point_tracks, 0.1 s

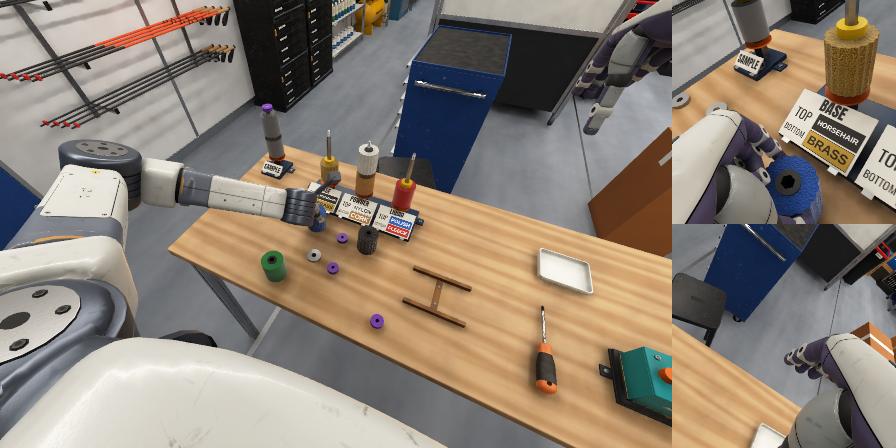R 361 -170 383, 0 63 78, 43 -70 57, 96, tips 15 -12 123, 21 106 124, 4 106 125, -13 107 122, -28 104 102. L -61 -34 779, 33 40 86, 57 64 -52, 34, tips 15 -12 125, 15 -78 126, 7 -43 74, -10 -40 66, -21 -39 59. Base. Head 25 51. Camera 645, 0 -63 -78
0: (668.6, -3.9, 0.290)
1: (592.4, 124.2, 0.350)
2: (583.4, 87.5, 0.416)
3: (0.015, -0.012, 0.123)
4: (0.021, 0.106, 0.124)
5: (0.004, 0.106, 0.125)
6: (-0.013, 0.107, 0.122)
7: (-0.028, 0.104, 0.102)
10: (295.1, 190.6, 0.676)
11: (319.0, 217.0, 0.765)
12: (309.2, 205.7, 0.792)
13: (0.015, -0.012, 0.125)
14: (0.015, -0.078, 0.126)
15: (0.007, -0.043, 0.074)
16: (-0.010, -0.040, 0.066)
17: (-0.021, -0.039, 0.059)
base: (0.000, 0.000, 0.000)
head: (0.441, 0.888)

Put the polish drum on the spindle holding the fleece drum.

10: (295.1, 190.6, 0.676)
11: (317.5, 215.3, 0.769)
12: (310.6, 207.3, 0.788)
13: (0.016, -0.031, 0.122)
14: (0.017, -0.060, 0.122)
15: (0.007, -0.043, 0.071)
16: (-0.010, -0.040, 0.063)
17: (-0.020, -0.039, 0.056)
